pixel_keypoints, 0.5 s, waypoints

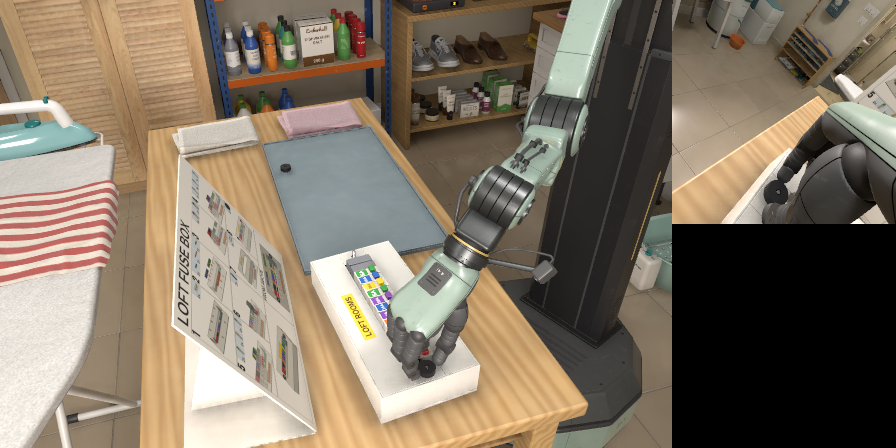R 131 201 825, 1 82 58, -84 33 -44, 14, tips 20 33 149, 20 80 150, 8 52 90, -13 48 80. Base. Camera 735, -5 -81 -59

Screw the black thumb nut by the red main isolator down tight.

R597614499597698498582711500t500504500i501494500m500499499r500500499 B500500500
